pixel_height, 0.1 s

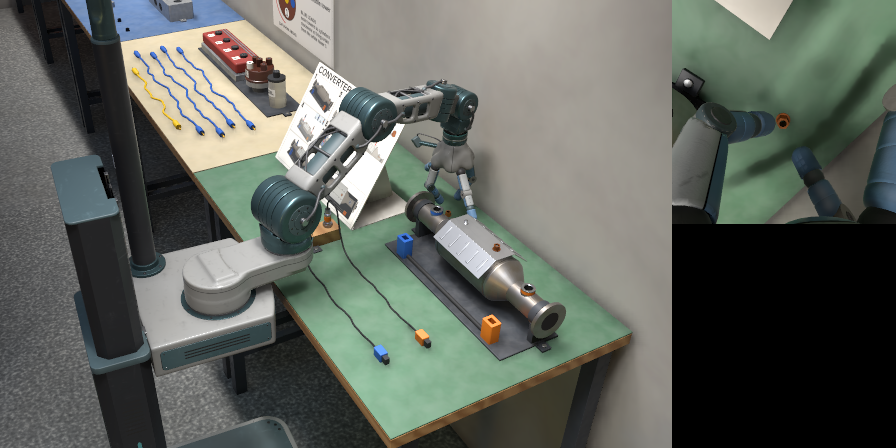R 289 1060 1650, 0 100 0, 94 0 34, 30, tips 0 -24 158, 124 0 138, 0 24 158, -124 0 138. Base. Camera 1118, 0 57 82, 100 0 0

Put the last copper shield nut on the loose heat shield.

R448197054500500500496t500502500i500500500m500498500r499500500 B500500500
